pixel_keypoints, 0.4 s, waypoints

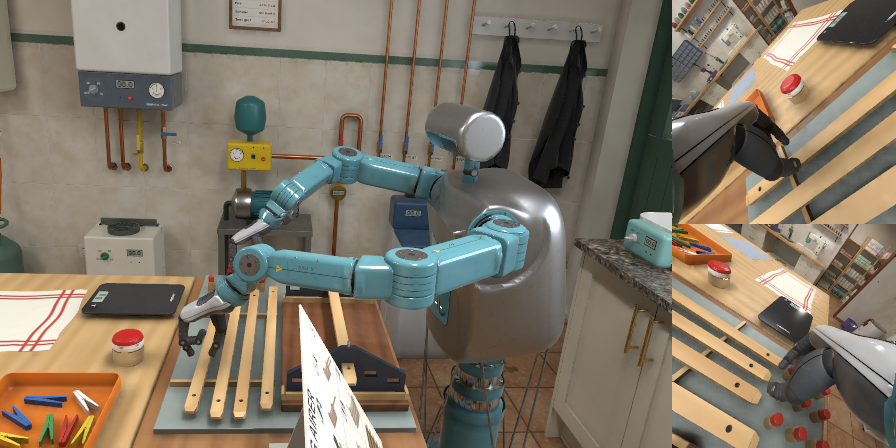R -235 121 1440, -3 99 9, -100 -3 -9, 14, tips 15 26 124, 15 68 125, 6 43 74. L -263 247 1089, -6 95 31, 100 4 9, 14, tips 15 -27 124, 16 -67 125, 7 -44 75. Base. Camera 1516, 6 -95 -31

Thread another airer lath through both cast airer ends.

R388510481393575498382575499t500500500i500499500m500500500 L365604500375687501355686500t500500500i500500500m500500500 B500500500
